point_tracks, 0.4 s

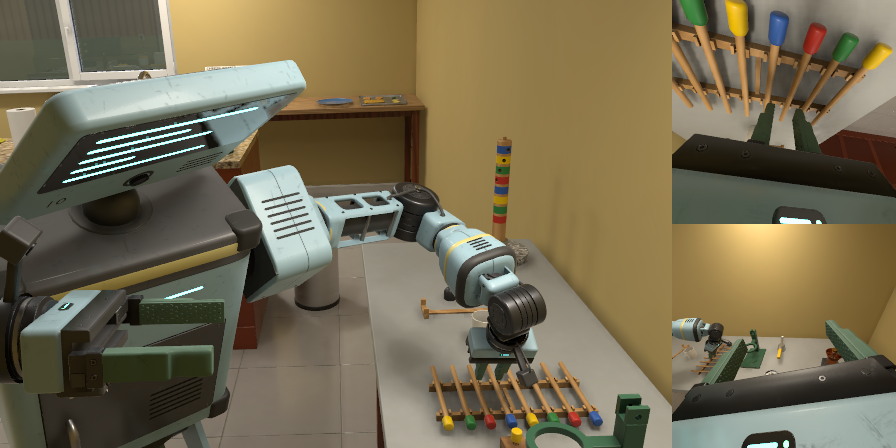R -107 89 483, 99 0 12, 11 15 -98, 110. L 289 280 1121, -3 68 73, -100 -1 -3, 27. Base. Camera 732, -3 -94 -34
0: (48.7, 335.9, 0.469)
1: (210.9, 308.7, 0.546)
2: (194.3, 362.5, 0.419)
10: (503.0, 337.4, 1.033)
11: (475.8, 371.7, 1.120)
12: (500.4, 371.8, 1.121)
base: (0.000, 0.000, 0.000)

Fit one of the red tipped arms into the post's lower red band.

0: (48.9, 336.2, 0.469)
1: (211.2, 309.0, 0.546)
2: (194.7, 362.8, 0.419)
10: (490.1, 346.9, 1.043)
11: (465.4, 372.5, 1.141)
12: (489.6, 371.7, 1.141)
